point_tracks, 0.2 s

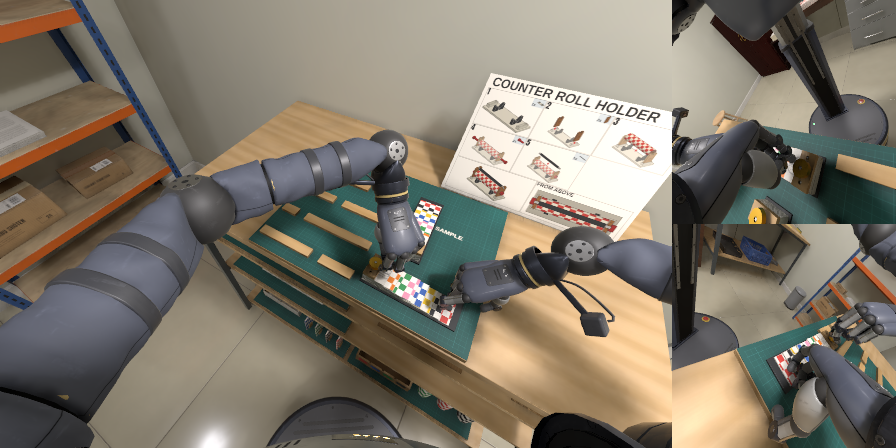R 258 171 550, -1 63 78, -100 -3 1, 35, tips 15 13 110, 15 82 112, 7 43 74, -10 40 66, -21 39 60. L 102 80 559, 1 63 78, -26 -75 61, 0, tips 16 -56 115, 25 -52 125, 5 -44 120, -10 -41 57, -22 -41 52. Base. Head -3 51. Camera 559, 0 -63 -78
0: (491.2, 280.5, 0.457)
1: (477.6, 308.9, 0.550)
2: (450.3, 308.1, 0.550)
3: (0.015, 0.013, 0.110)
4: (0.015, 0.082, 0.112)
5: (0.007, 0.043, 0.074)
6: (-0.010, 0.040, 0.066)
7: (-0.021, 0.039, 0.060)
10: (394.2, 225.4, 0.466)
11: (383.1, 258.1, 0.565)
12: (386.7, 266.3, 0.553)
13: (0.016, -0.056, 0.115)
14: (0.025, -0.052, 0.125)
15: (0.005, -0.044, 0.120)
16: (-0.010, -0.041, 0.057)
17: (-0.022, -0.041, 0.052)
base: (0.000, 0.000, 0.000)
head: (-0.059, 0.891)

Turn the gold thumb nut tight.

0: (491.4, 278.4, 0.452)
1: (477.9, 307.3, 0.545)
2: (450.2, 306.6, 0.546)
4: (0.014, 0.082, 0.112)
10: (394.1, 221.0, 0.459)
11: (382.6, 255.0, 0.558)
12: (386.7, 263.1, 0.546)
13: (0.013, -0.041, 0.121)
14: (0.026, -0.055, 0.127)
15: (0.005, -0.052, 0.124)
16: (-0.010, -0.042, 0.056)
17: (-0.022, -0.041, 0.051)
